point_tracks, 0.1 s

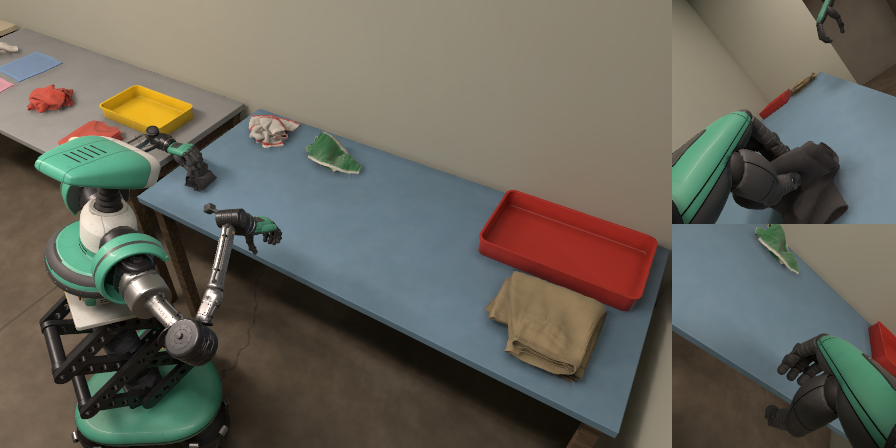R -224 61 1591, 2 73 68, 54 -58 61, 40, tips 15 19 124, 21 74 125, 4 75 126, -12 75 122, -28 77 109. L -536 -201 2044, 54 78 30, -68 19 71, 6, tips 16 -29 125, 20 -52 126, 3 -50 127, -13 -48 122, -28 -49 109. Base. Camera 1296, -3 -73 -68
0: (254.8, 213.7, 1.509)
1: (253.5, 249.9, 1.573)
2: (266.1, 237.6, 1.609)
3: (0.015, 0.019, 0.124)
4: (0.021, 0.074, 0.125)
5: (0.004, 0.075, 0.126)
6: (-0.012, 0.075, 0.122)
7: (-0.028, 0.077, 0.109)
10: (175.1, 144.6, 2.008)
11: (193.3, 171.5, 2.054)
12: (196.7, 169.7, 2.035)
13: (0.016, -0.029, 0.125)
14: (0.020, -0.052, 0.126)
15: (0.003, -0.050, 0.127)
16: (-0.013, -0.048, 0.122)
17: (-0.028, -0.049, 0.109)
base: (0.000, 0.000, 0.000)

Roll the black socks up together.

0: (254.9, 213.8, 1.509)
1: (253.5, 249.9, 1.573)
2: (266.2, 237.5, 1.610)
3: (0.015, 0.018, 0.125)
10: (175.1, 144.5, 2.007)
11: (193.7, 171.1, 2.051)
12: (196.3, 169.8, 2.037)
13: (0.017, -0.048, 0.119)
14: (0.020, -0.041, 0.122)
15: (0.005, -0.043, 0.123)
16: (-0.012, -0.047, 0.122)
17: (-0.028, -0.050, 0.109)
